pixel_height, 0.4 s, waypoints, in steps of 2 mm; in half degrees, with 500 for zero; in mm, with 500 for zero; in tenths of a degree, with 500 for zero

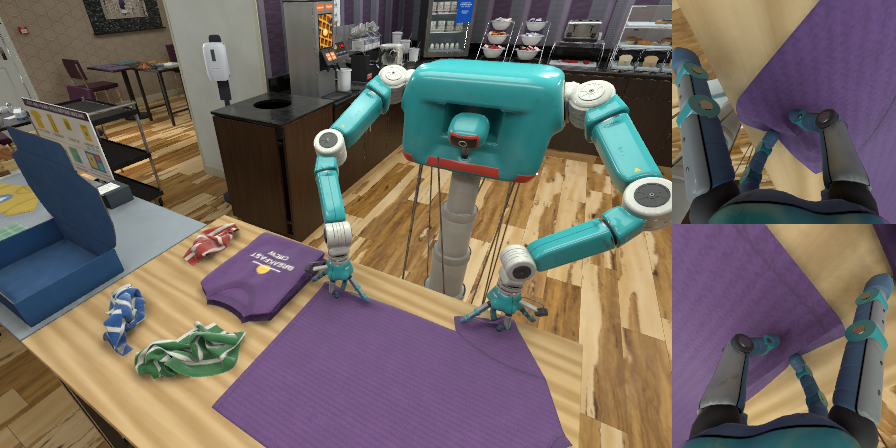R -7 777 800, 0 100 -1, 52 1 86, 20, tips 0 -16 123, 93 0 111, 0 17 123, -94 0 110. L 427 777 669, -1 100 0, 1 0 -100, 21, tips 0 17 123, 95 0 110, 0 -18 123, -95 0 110. Base. Camera 1590, -1 55 84, 100 2 0

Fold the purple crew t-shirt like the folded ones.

R339291405501500500487t500508500i503500497m500494500r498500498 L496322406500500500486t500492500i501500499m500506500r499500499
